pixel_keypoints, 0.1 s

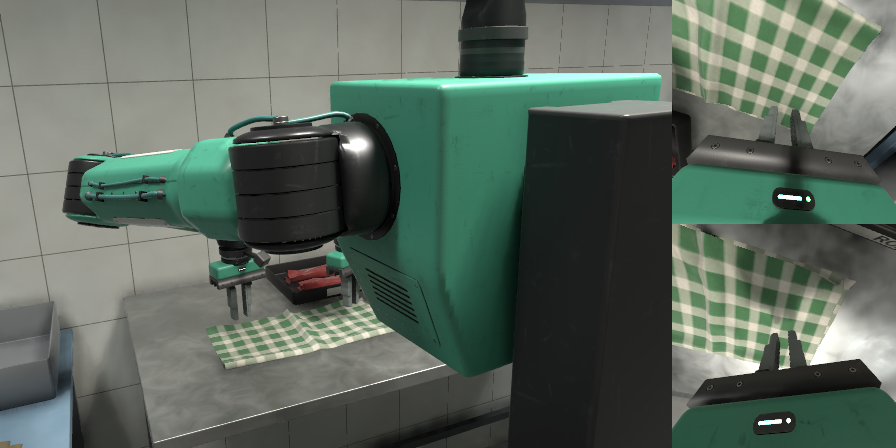R 33 172 1289, 3 96 26, 63 -22 74, 14. L -208 193 1241, 3 96 27, -81 18 -55, 20. Base. Camera 567, -3 -96 -27

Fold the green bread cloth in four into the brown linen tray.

R505542474502623475512616473 L411546516407626516424619515 B500500500
